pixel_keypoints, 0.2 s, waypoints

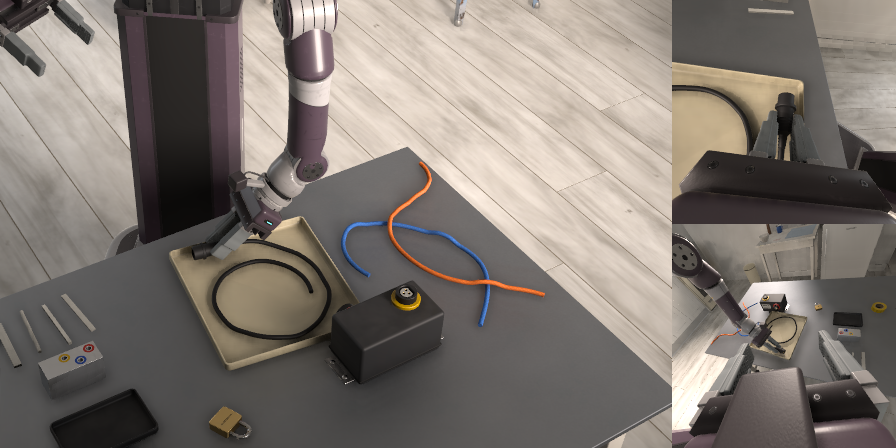R -424 -270 1735, 73 68 -6, -58 56 -59, 94. L -205 37 1947, -70 66 28, -35 -65 67, 21. Camera 1352, 4 -75 -66

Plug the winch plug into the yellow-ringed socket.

R173162500253213500200265500 L428446491380510488383521495
